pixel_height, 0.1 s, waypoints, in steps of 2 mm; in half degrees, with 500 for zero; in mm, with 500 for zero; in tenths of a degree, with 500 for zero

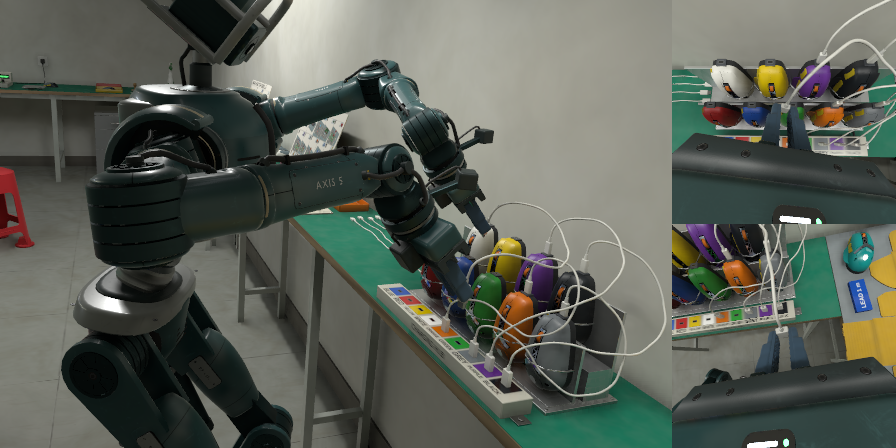R 188 304 757, 59 78 22, 40 -5 -91, 15. L 275 282 1013, 59 77 23, 18 16 -97, 11. Base. Camera 1307, 2 28 96, 100 -7 0

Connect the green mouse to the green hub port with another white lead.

R469308492506503495485 L492244495488483485489 B500500500
